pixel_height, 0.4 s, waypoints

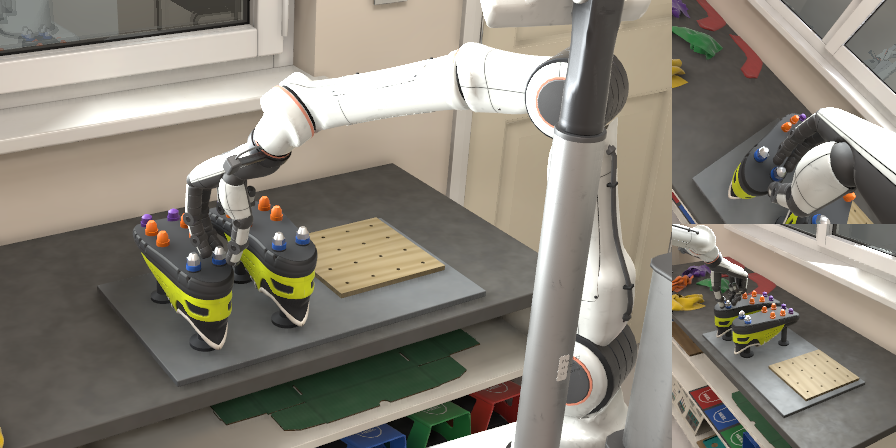R -148 797 1543, 1 100 0, -76 1 65, 26, tips 21 43 177, 33 90 178, 8 90 178, -14 57 94, -31 56 84. Base. Camera 981, 2 44 90, 100 -4 0

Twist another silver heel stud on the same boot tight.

R221247184500456501499t500500500i500501500m500500500r500500500l501500500 B500500500
